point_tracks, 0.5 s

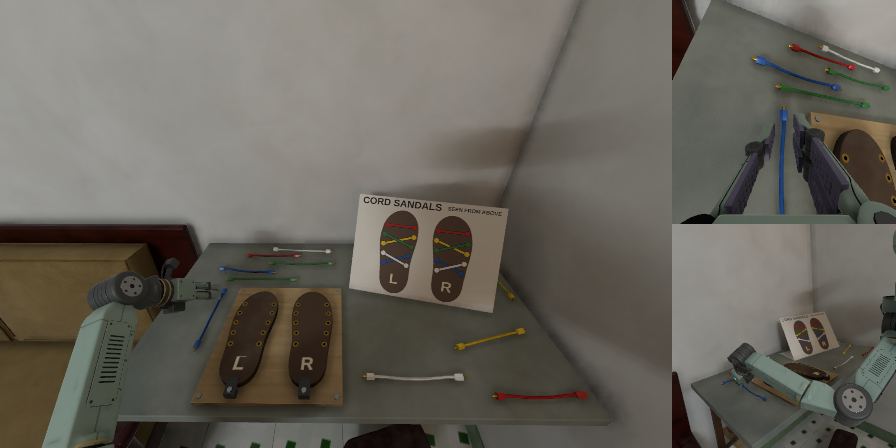R -367 200 724, 27 26 93, 94 -28 -20, 23. Base. Camera 609, 0 -84 -54
0: (172.5, 291.7, 0.613)
1: (202.4, 293.5, 0.729)
2: (214.9, 290.2, 0.720)
base: (0.000, 0.000, 0.000)

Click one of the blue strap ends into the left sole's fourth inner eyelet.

0: (185.3, 287.4, 0.653)
1: (211.6, 289.9, 0.768)
2: (223.6, 286.6, 0.760)
